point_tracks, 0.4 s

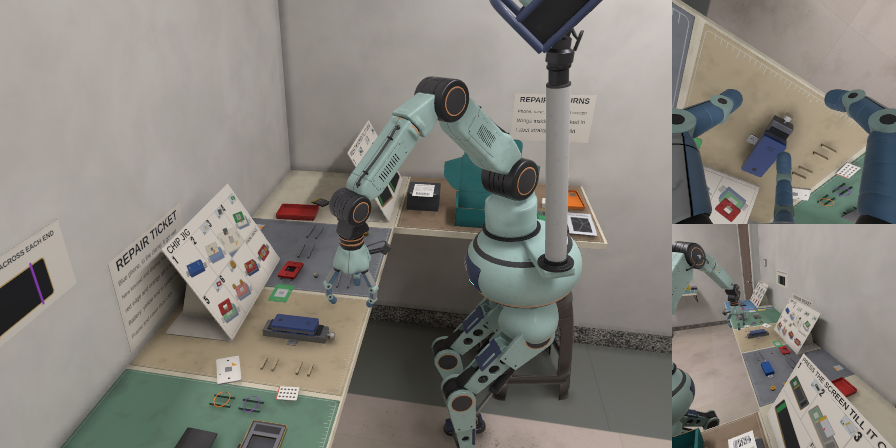R 44 177 1354, 4 86 51, -21 50 -84, 88, tips 0 -53 147, 45 26 146, -45 26 146. Base. Camera 897, -3 -89 -45
0: (350.9, 253.4, 1.293)
1: (356.0, 280.2, 1.399)
2: (348.4, 306.5, 1.308)
3: (0.000, -0.053, 0.147)
4: (0.045, 0.026, 0.146)
5: (-0.045, 0.026, 0.146)
base: (0.000, 0.000, 0.000)

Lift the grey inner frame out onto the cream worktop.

0: (349.0, 254.3, 1.294)
1: (354.5, 281.0, 1.400)
2: (346.8, 307.4, 1.309)
3: (0.000, -0.052, 0.147)
base: (0.086, 0.003, 0.002)
